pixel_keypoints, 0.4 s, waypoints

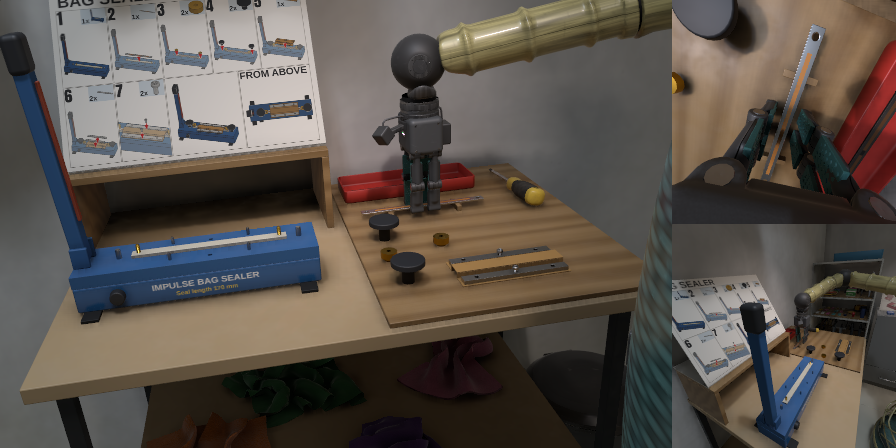R 149 -46 1089, 8 91 40, -17 -38 91, 29. Base. Camera 435, -7 -92 -40

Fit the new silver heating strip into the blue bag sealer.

R582359501585462513582456489 B500500500
